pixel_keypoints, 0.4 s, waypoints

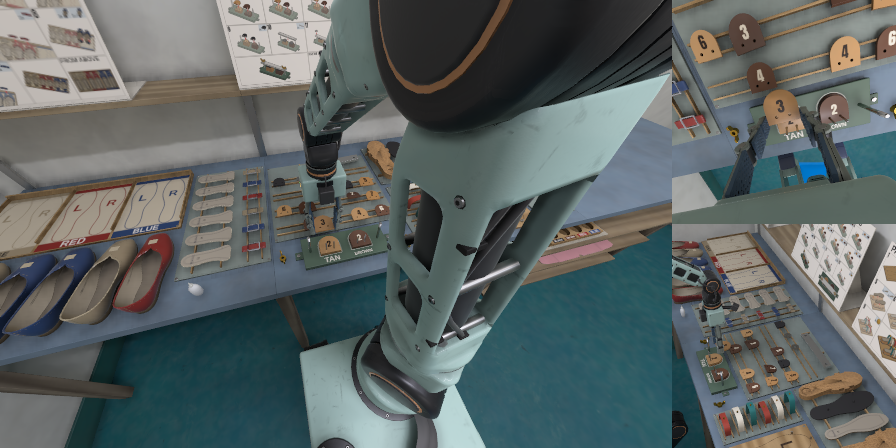R -32 1 614, -1 63 77, 97 -19 17, 54. Base. Camera 553, 0 -64 -77

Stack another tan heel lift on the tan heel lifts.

R493472457481523463505515461
